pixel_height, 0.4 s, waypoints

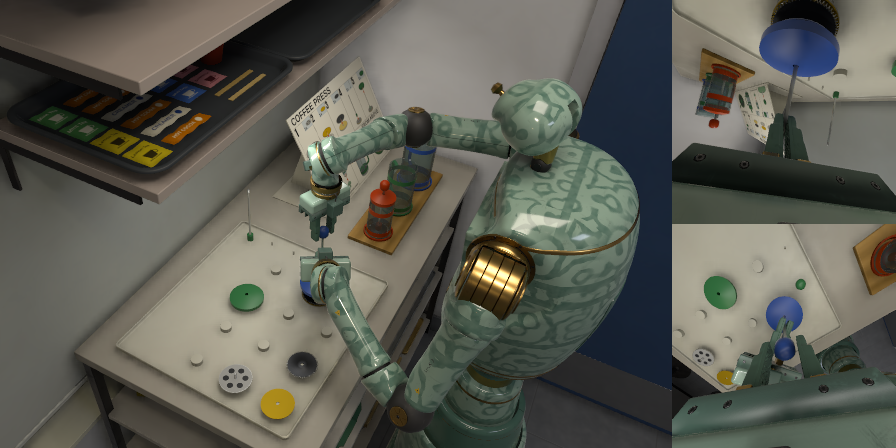R 30 941 1033, 0 100 1, 76 0 65, 34. L 31 1026 1036, -8 48 88, -100 0 -9, 5. Base. Camera 1165, 4 66 75, 100 -6 0

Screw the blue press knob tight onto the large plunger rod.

R322231224500395499500 L320256139500500500497 B500500500
